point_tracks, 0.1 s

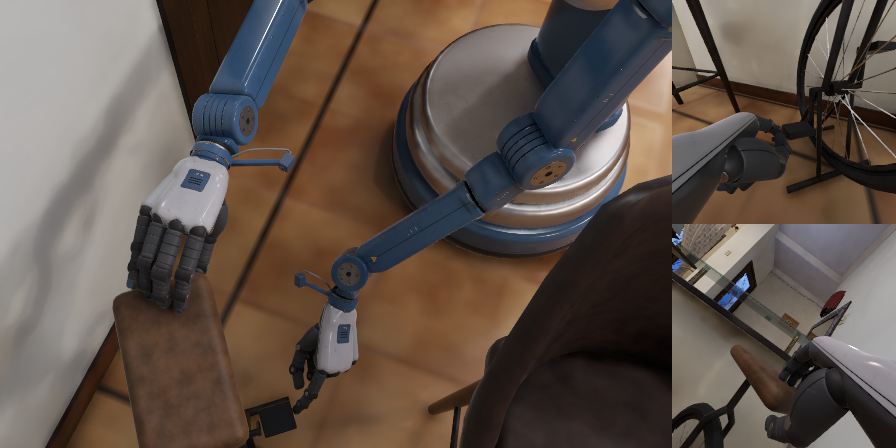R -228 98 1074, -22 94 27, -15 24 -96, 65, tips 21 23 176, 29 108 178, 6 110 178, -18 106 173, -39 128 155. L -92 319 1558, -60 48 64, -28 -87 40, 0, tips 46 -111 134, 39 -154 173, 8 -57 91, -14 -53 84, -31 -53 77. Camera 1708, 2 -45 -89
0: (198.1, 213.2, 1.041)
1: (194.7, 278.7, 1.115)
2: (174.8, 297.2, 1.033)
3: (0.021, 0.023, 0.176)
4: (0.029, 0.108, 0.178)
5: (0.006, 0.110, 0.178)
6: (-0.018, 0.106, 0.173)
7: (-0.039, 0.128, 0.155)
10: (325.4, 347.6, 1.481)
11: (292.1, 363.6, 1.562)
12: (294.5, 372.3, 1.554)
13: (0.046, -0.111, 0.134)
14: (0.039, -0.154, 0.173)
15: (0.008, -0.057, 0.091)
16: (-0.014, -0.053, 0.084)
17: (-0.031, -0.053, 0.077)

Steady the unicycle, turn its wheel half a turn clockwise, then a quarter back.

0: (196.9, 213.9, 1.040)
1: (192.7, 280.3, 1.107)
2: (175.8, 296.2, 1.040)
3: (0.025, 0.040, 0.174)
4: (0.030, 0.101, 0.177)
5: (0.006, 0.105, 0.177)
7: (-0.039, 0.128, 0.154)
10: (320.8, 336.5, 1.478)
11: (287.7, 352.5, 1.559)
12: (289.6, 361.2, 1.551)
14: (0.045, -0.152, 0.173)
15: (0.008, -0.057, 0.090)
